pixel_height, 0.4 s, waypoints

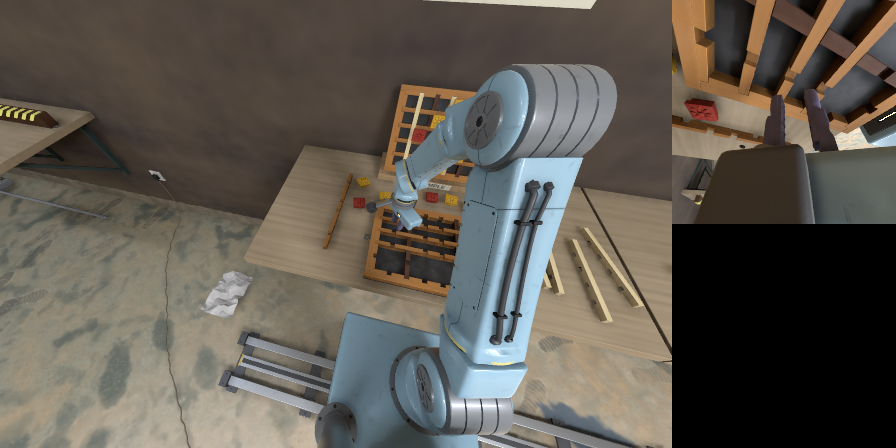R 192 579 434, 0 100 0, 40 0 -92, 21. Base. Camera 656, 0 81 59, 100 0 0

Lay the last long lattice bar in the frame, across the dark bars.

R368207074500449500500 B500500500
